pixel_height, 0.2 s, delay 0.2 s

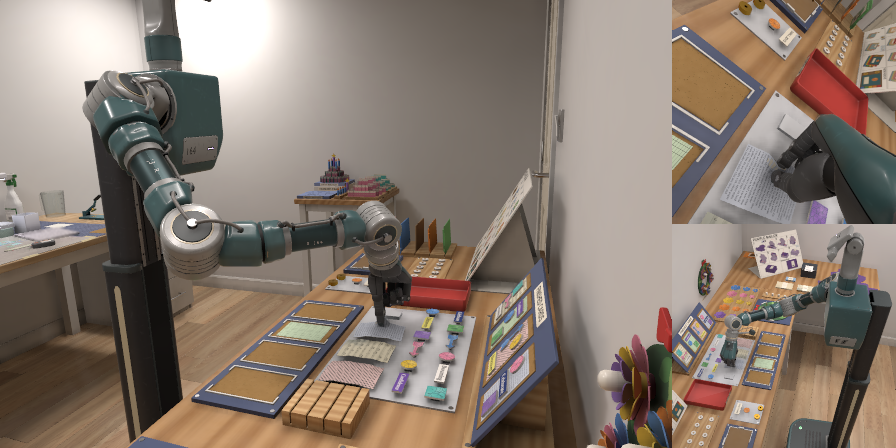R 78 396 911, -6 99 -16, 35 17 92, 0, tips 15 39 124, 17 51 126, 6 44 73, -10 40 65, -21 39 58. Base. Camera 420, -1 21 98, 100 4 0

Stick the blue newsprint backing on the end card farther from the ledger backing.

R380312034500500500500t501507498i501493497m500500496r500500496l501500497 B500500500
